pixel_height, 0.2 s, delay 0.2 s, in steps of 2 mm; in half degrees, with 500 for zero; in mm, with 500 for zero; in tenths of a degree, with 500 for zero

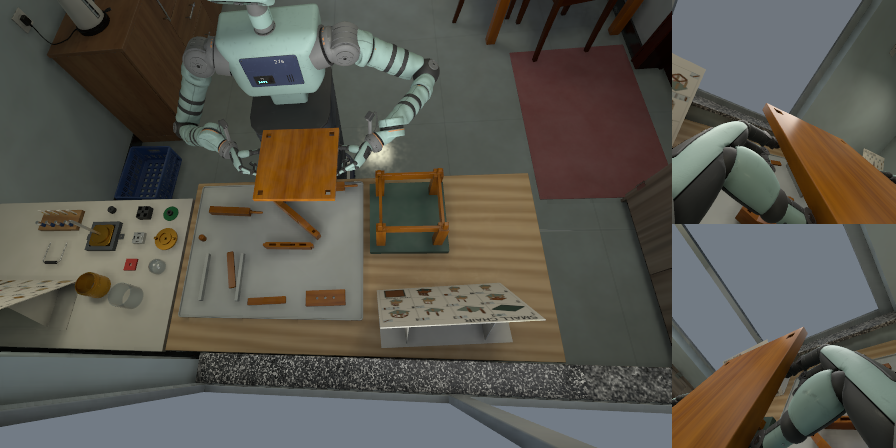R -348 916 589, 98 21 -3, -3 0 -100, 56, tips 13 -10 103, 13 81 106, 5 37 62. L -111 916 582, -98 20 2, 2 0 100, 57, tips 15 6 103, 13 -90 103, 5 -37 63. Base. Camera 2007, -11 92 37, 99 12 0

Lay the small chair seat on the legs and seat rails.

R262163546500500500499t500501500i501500500m500500500 L335160546500500500501t502500500i500497498m500500500 B497513500
